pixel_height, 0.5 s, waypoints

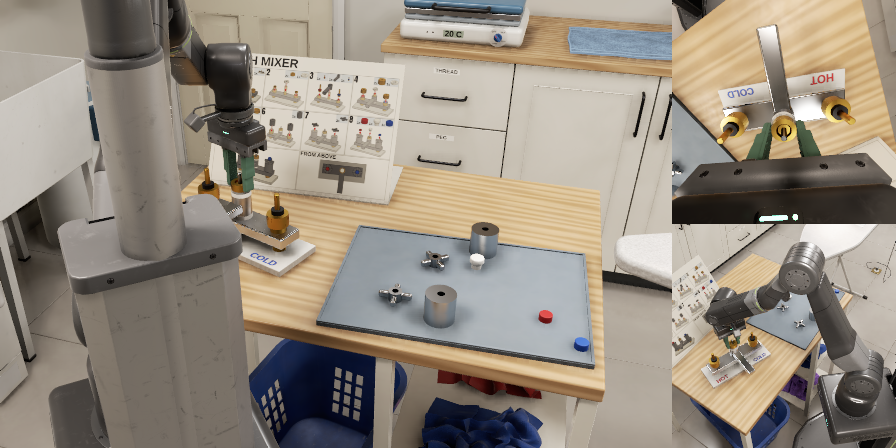R -183 604 1185, 0 100 0, -76 0 65, 33. Base. Camera 737, 0 51 86, 100 0 0

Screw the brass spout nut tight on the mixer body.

R239180133499626500492 B500500500
